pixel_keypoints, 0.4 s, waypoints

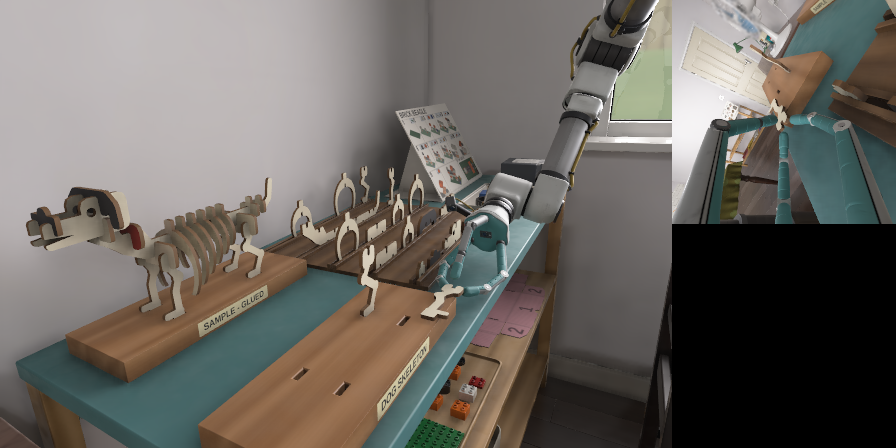R 191 93 711, -53 52 -67, 20 84 50, 22, tips 0 -18 200, 15 8 200, -15 9 200. Base. Camera 342, -5 -96 -29

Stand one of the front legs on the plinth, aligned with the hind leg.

R638538479613584474616619478t500500499i500500500m500500500 B500500500
